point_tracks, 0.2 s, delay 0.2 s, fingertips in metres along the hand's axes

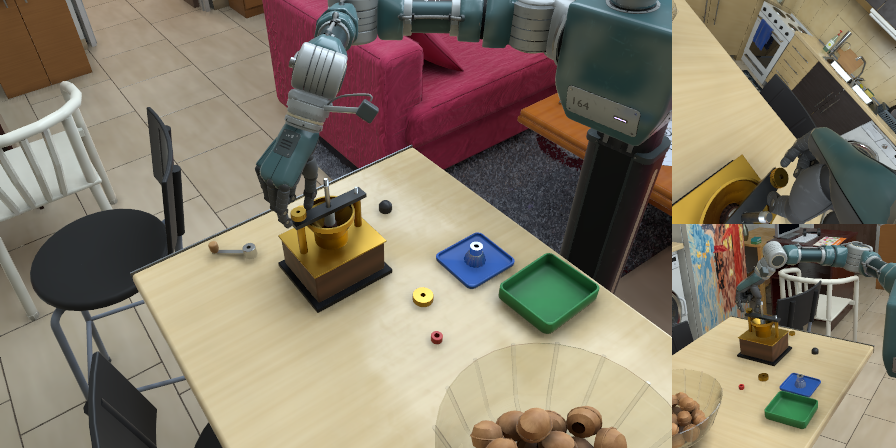R -61 -20 959, 8 73 68, -61 58 -55, 21, tips 15 22 124, 15 72 125, 6 43 74, -10 41 66, -22 39 60. Camera 796, -7 -74 -67
0: (287.0, 149.8, 0.877)
1: (304.8, 203.3, 0.970)
2: (288.5, 217.7, 0.947)
3 thumb: (0.015, 0.022, 0.124)
4 index: (0.015, 0.072, 0.125)
5 middle: (0.006, 0.043, 0.074)
6 ring: (-0.010, 0.041, 0.066)
7 little: (-0.022, 0.039, 0.060)

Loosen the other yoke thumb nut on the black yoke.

0: (287.3, 149.5, 0.876)
1: (307.8, 209.6, 0.957)
2: (286.0, 211.3, 0.958)
3 thumb: (0.015, 0.027, 0.124)
4 index: (0.015, 0.068, 0.125)
7 little: (-0.021, 0.039, 0.059)
